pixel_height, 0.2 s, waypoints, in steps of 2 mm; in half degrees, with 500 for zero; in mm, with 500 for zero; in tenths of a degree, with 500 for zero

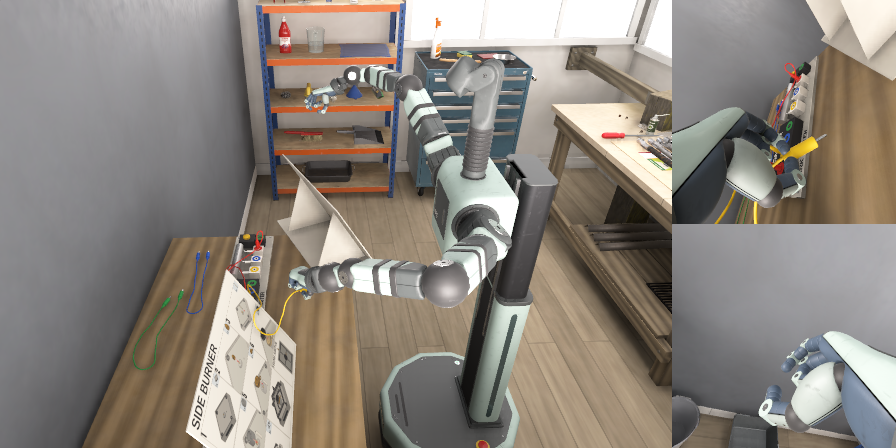R -88 660 1780, -32 91 -26, -91 -22 34, 11, tips 15 23 91, 15 56 92, 5 37 62, -9 33 55. L -103 866 983, -25 95 15, 58 28 -76, 1, tips 15 -28 91, 16 -45 92, 6 -38 52, -9 -36 47. Base. Camera 1839, 0 55 84, 100 1 0

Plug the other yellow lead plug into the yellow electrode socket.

R313111590500500500499t500500500i500500500m500500500r500500500 L289279489491513523499t501489494i502510493m500500501r500500500 B500500500
